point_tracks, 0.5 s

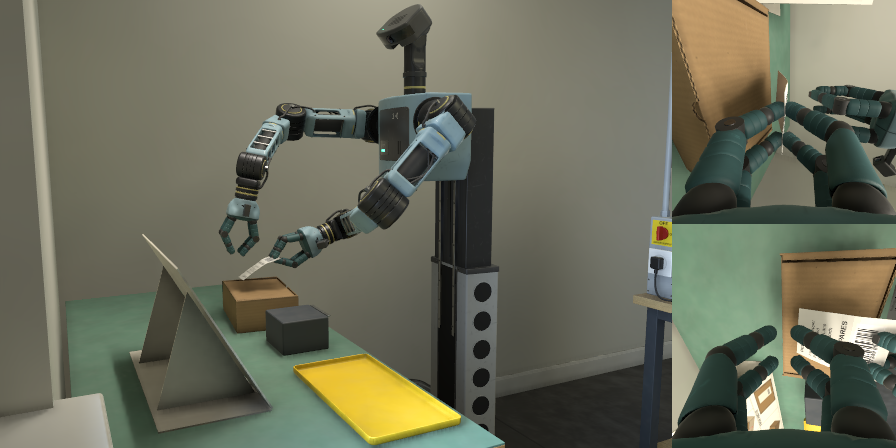R -261 65 1591, -19 98 6, 93 16 33, 13, tips 19 -15 131, 19 14 131, -19 15 131, -19 -14 131. L -160 88 1620, -88 39 -27, -33 -91 -24, 0, tips 19 7 130, 19 -5 130, -19 -7 131, -19 4 131. Base. Camera 456, -1 -99 -13
0: (243.7, 202.9, 1.583)
1: (229.4, 246.9, 1.585)
2: (241.6, 248.7, 1.596)
3: (0.019, -0.015, 0.131)
4: (0.019, 0.014, 0.131)
5: (-0.019, 0.015, 0.131)
6: (-0.019, -0.014, 0.131)
10: (314.9, 237.9, 1.652)
11: (273.7, 252.4, 1.618)
12: (276.4, 259.1, 1.622)
13: (0.019, 0.007, 0.130)
14: (0.019, -0.005, 0.130)
15: (-0.019, -0.007, 0.131)
16: (-0.019, 0.004, 0.131)
base: (0.000, 0.000, 0.000)

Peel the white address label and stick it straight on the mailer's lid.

0: (243.8, 202.9, 1.583)
1: (229.5, 246.9, 1.585)
2: (241.7, 248.7, 1.596)
3: (0.019, -0.014, 0.131)
5: (-0.019, 0.014, 0.131)
10: (313.7, 238.4, 1.653)
11: (272.4, 252.9, 1.620)
12: (275.0, 259.6, 1.624)
13: (0.019, -0.001, 0.126)
14: (0.019, 0.010, 0.123)
15: (-0.019, 0.009, 0.123)
16: (-0.019, -0.010, 0.123)
